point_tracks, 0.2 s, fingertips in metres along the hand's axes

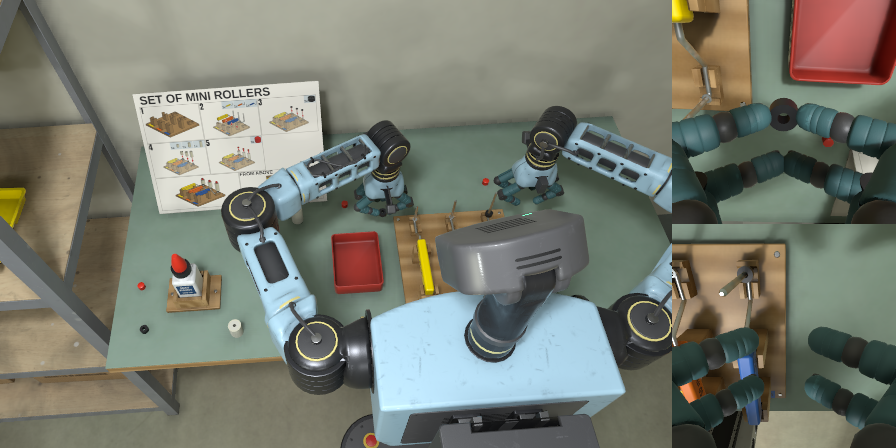R 409 -55 1222, 2 54 84, 100 -7 2, 28, tips 19 -22 109, 19 22 109, -19 22 109, -19 -22 109. L 101 -33 1254, 1 55 83, -99 10 -6, 13, tips 19 14 109, 19 -15 108, -19 -6 108, -19 6 108. Base. Camera 1992, -2 -54 -84
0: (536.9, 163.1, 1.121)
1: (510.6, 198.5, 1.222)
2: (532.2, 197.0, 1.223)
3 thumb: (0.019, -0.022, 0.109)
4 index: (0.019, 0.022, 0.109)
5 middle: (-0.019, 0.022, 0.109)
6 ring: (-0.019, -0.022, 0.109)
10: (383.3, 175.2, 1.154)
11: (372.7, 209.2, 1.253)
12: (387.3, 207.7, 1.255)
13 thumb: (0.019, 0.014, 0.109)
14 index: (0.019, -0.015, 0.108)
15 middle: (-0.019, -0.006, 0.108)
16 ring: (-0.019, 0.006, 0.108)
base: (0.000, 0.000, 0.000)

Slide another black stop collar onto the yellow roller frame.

0: (537.1, 162.8, 1.121)
1: (510.7, 198.3, 1.221)
2: (532.5, 196.7, 1.222)
5 middle: (-0.019, 0.022, 0.108)
6 ring: (-0.019, -0.021, 0.109)
10: (412.0, 163.3, 1.169)
11: (402.7, 197.5, 1.269)
12: (411.0, 195.5, 1.271)
13 thumb: (0.019, 0.013, 0.107)
14 index: (0.019, -0.012, 0.107)
15 middle: (-0.019, -0.004, 0.107)
16 ring: (-0.019, 0.004, 0.107)
